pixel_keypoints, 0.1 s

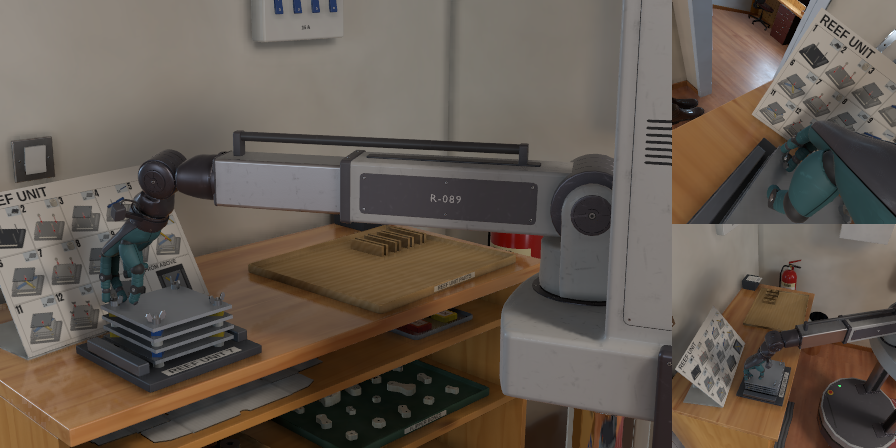R -356 121 1558, 7 99 7, -76 1 64, 39, tips 15 27 122, 23 91 122, 4 70 123, -9 31 78, -19 32 70. Base. Camera 627, -1 -97 -25

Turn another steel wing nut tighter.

R289500502293608495280603499t500500500i492491501m503498500r501500500l500500500 B500500500
